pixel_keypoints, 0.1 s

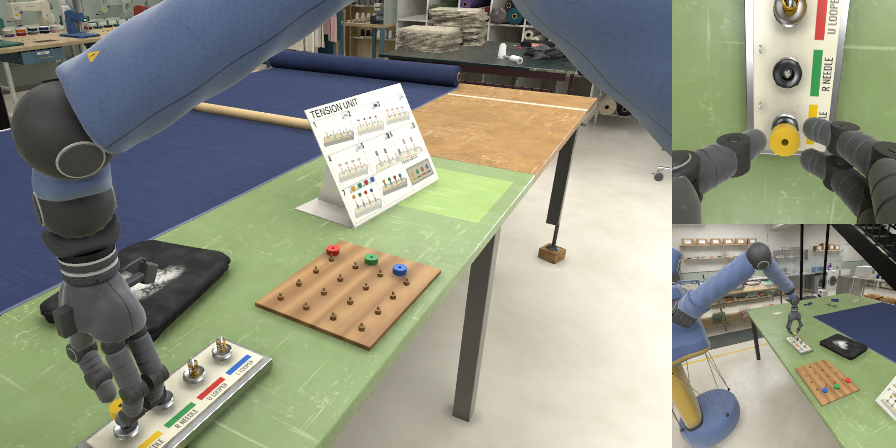R -270 215 678, 0 91 43, 84 23 -49, 30, tips 0 -27 177, 15 26 178, -15 26 178. Base. Camera 1422, 0 -90 -43

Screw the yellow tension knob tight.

R265636499264752486304759512t500500500i500500500m500500500 B500500500
